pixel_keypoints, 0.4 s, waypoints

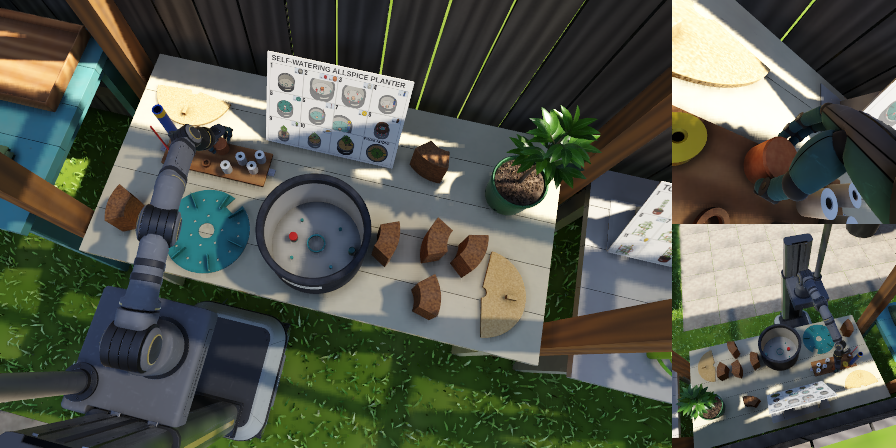R -365 -252 1478, -5 35 94, 56 -77 32, 48, tips 13 9 104, 18 69 105, 4 70 105. Base. Camera 1395, 0 -28 -96

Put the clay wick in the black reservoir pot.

R376348500378390501390370499t500502500i500498500m499493500 B500500500
